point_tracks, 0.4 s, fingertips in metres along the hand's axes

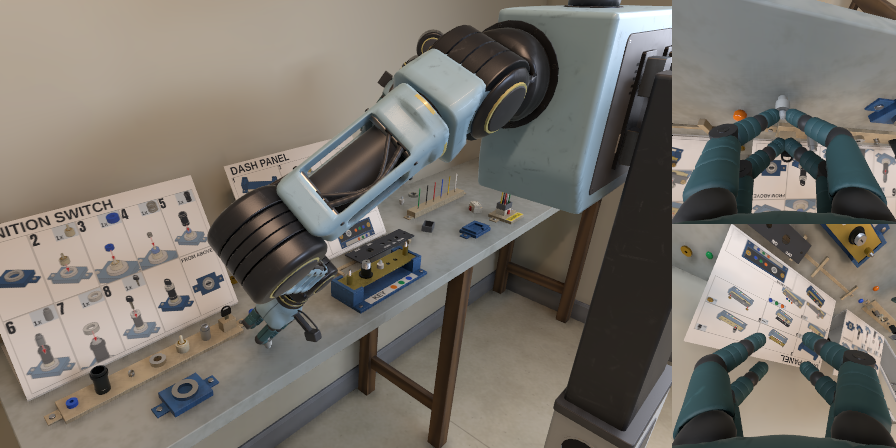R 88 -227 1139, -54 70 46, -20 43 -88, 37, tips 19 -26 131, 19 27 131, -19 26 131, -19 -26 131. L -143 203 927, -46 59 66, -60 34 -72, 4, tips 19 9 130, 19 -11 130, -19 -4 130, -19 7 130. Base. Camera 1454, 1 -90 -44
0: (402.8, 84.8, 1.083)
1: (373.7, 124.2, 1.164)
2: (370.5, 130.2, 1.114)
3 thumb: (0.019, -0.026, 0.131)
4 index: (0.019, 0.027, 0.131)
5 middle: (-0.019, 0.026, 0.131)
6 ring: (-0.019, -0.026, 0.131)
10: (285.2, 297.9, 0.848)
11: (256.3, 331.2, 0.919)
12: (265.0, 325.0, 0.936)
13 thumb: (0.019, 0.009, 0.130)
14 index: (0.019, -0.011, 0.130)
15 middle: (-0.019, -0.004, 0.130)
16 ring: (-0.019, 0.007, 0.130)
base: (0.000, 0.000, 0.000)

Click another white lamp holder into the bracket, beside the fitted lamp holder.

0: (403.0, 84.7, 1.083)
1: (373.8, 124.1, 1.164)
2: (370.6, 130.1, 1.114)
3 thumb: (0.019, -0.027, 0.131)
10: (317.4, 257.7, 0.876)
11: (292.1, 289.1, 0.959)
12: (300.0, 285.5, 0.971)
13 thumb: (0.019, 0.002, 0.127)
14 index: (0.019, 0.001, 0.125)
15 middle: (-0.019, 0.008, 0.124)
16 ring: (-0.019, -0.006, 0.124)
